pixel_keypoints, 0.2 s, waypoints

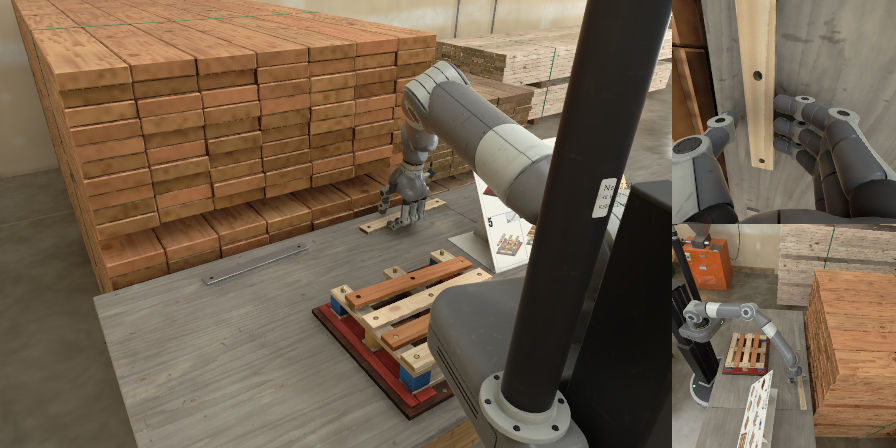R 182 -8 1426, -11 79 61, 58 55 -60, 45, tips 0 -72 176, 30 -4 167, 0 -4 167, -30 -4 167. Base. Camera 701, 0 -88 -48

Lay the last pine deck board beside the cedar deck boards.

R570447503554491501567507506t500500500i500500501m500500500r500500501 B500500500
